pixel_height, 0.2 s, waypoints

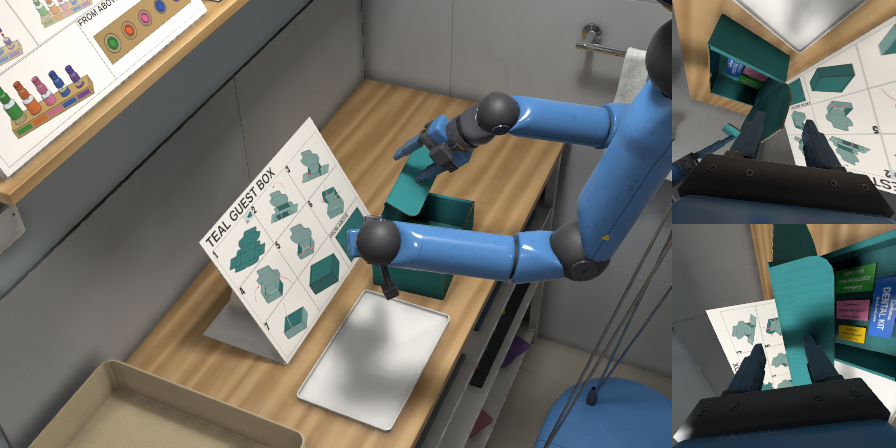R 86 1073 1394, -68 68 26, 64 73 -24, 54. L 3 1117 1223, -5 67 74, -100 1 -7, 54. Base. Camera 1309, -4 66 75, 100 6 0

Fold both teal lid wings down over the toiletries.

R405145280505500515501 L371240192 B500501500
